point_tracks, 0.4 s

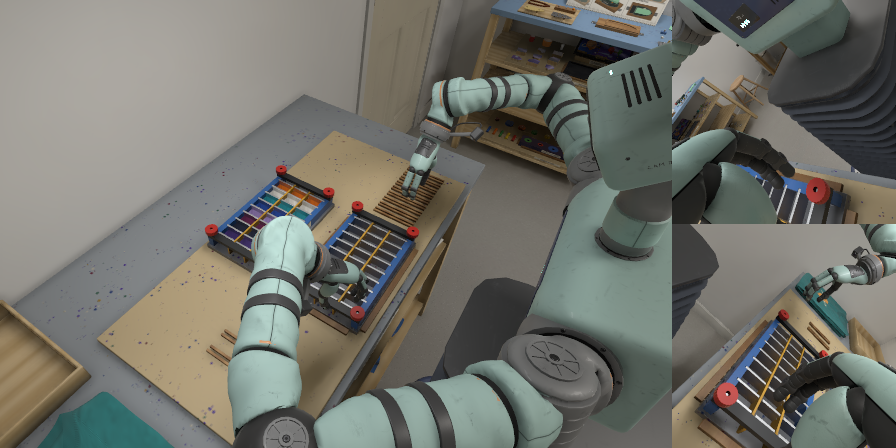R 181 -81 941, -5 68 73, -62 56 -56, 44, tips 12 11 104, 20 68 105, 5 68 105. L 9 134 747, -5 68 74, -92 26 -30, 44, tips 13 -11 104, 20 -67 105, 5 -68 105. Base. Camera 784, 5 -68 -73
0: (426.8, 143.2, 0.853)
1: (422.8, 179.8, 0.959)
2: (408.4, 194.3, 0.924)
3: (0.012, 0.011, 0.104)
4: (0.020, 0.068, 0.105)
5: (0.005, 0.068, 0.105)
10: (344.8, 257.0, 0.659)
11: (323.7, 304.0, 0.737)
12: (356.3, 292.9, 0.756)
13: (0.013, -0.011, 0.104)
14: (0.020, -0.067, 0.105)
15: (0.005, -0.068, 0.105)
base: (0.000, 0.000, 0.000)

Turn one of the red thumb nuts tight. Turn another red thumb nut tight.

0: (425.4, 138.0, 0.866)
1: (421.6, 174.5, 0.972)
2: (407.4, 188.7, 0.937)
5: (0.005, 0.067, 0.105)
10: (327.8, 256.7, 0.639)
11: (310.0, 308.3, 0.714)
12: (339.9, 290.8, 0.741)
13: (0.012, -0.011, 0.104)
